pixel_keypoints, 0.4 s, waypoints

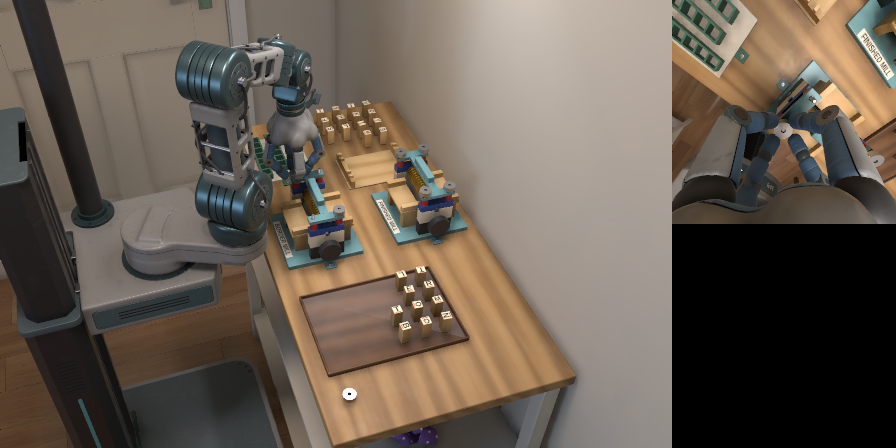R -91 -117 1607, 0 74 68, 27 65 -71, 24, tips 0 -23 157, 22 0 157, 0 21 157, -21 0 157. Base. Camera 1141, 0 -74 -68

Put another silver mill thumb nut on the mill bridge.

R456352500456408502460430498t500498500i504500500m500505500r495500500 B500500500
